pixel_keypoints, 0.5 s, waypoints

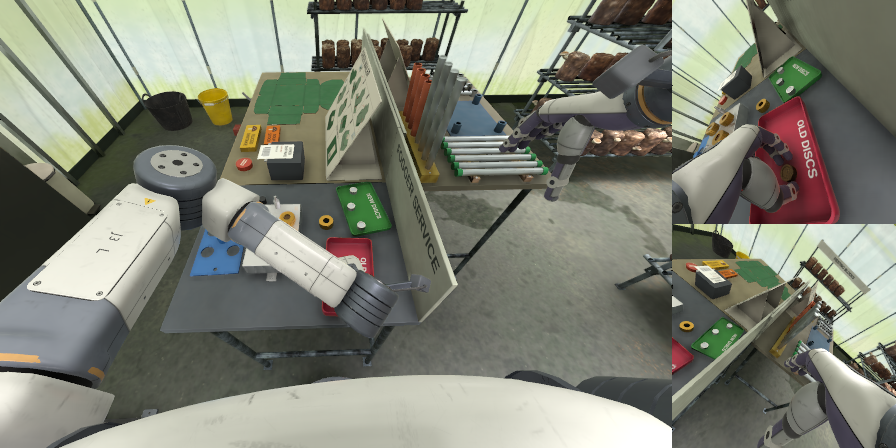R 307 -91 382, 0 61 79, -10 -78 61, 96, tips 15 -12 123, 21 106 124, 4 106 125, -13 107 122, -28 104 102. L 34 149 561, 0 61 79, 22 77 -60, 31, tips 15 -23 124, 25 -68 126, 6 -69 125, -10 -42 57, -22 -41 52. Base. Head -6 52. Camera 557, 0 -61 -79

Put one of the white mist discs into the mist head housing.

R753295500 L522506524518567516518536524t500501500i499496499m500496500r500502508l501502506 B500500500
